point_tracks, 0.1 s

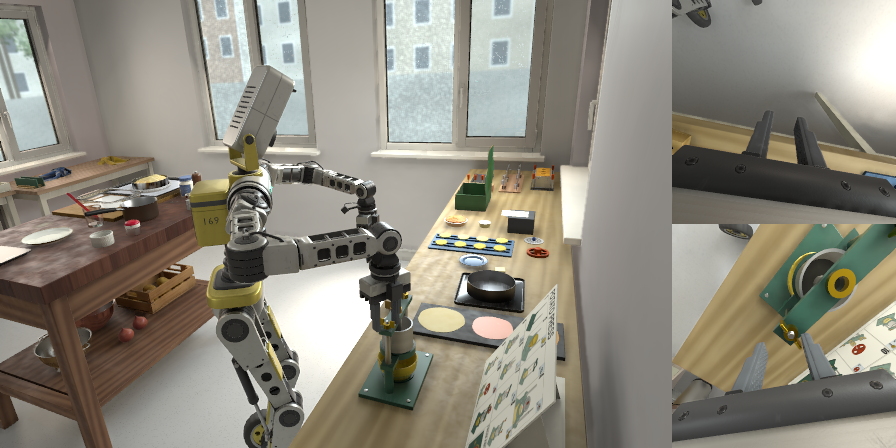R 116 227 1058, 6 94 35, 85 -23 47, 44. L 124 69 1760, 7 94 34, 40 -34 85, 28. Base. Camera 807, -6 -94 -35
0: (383.9, 274.4, 1.017)
1: (373.8, 325.5, 1.043)
2: (395.9, 316.4, 1.073)
10: (365.7, 211.6, 1.719)
11: (369.2, 238.7, 1.781)
12: (365.0, 243.4, 1.740)
base: (0.000, 0.000, 0.000)

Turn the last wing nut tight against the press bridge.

0: (383.6, 274.5, 1.016)
1: (373.7, 325.7, 1.042)
2: (395.8, 316.6, 1.072)
10: (365.6, 211.5, 1.719)
11: (369.1, 238.7, 1.781)
12: (364.9, 243.3, 1.740)
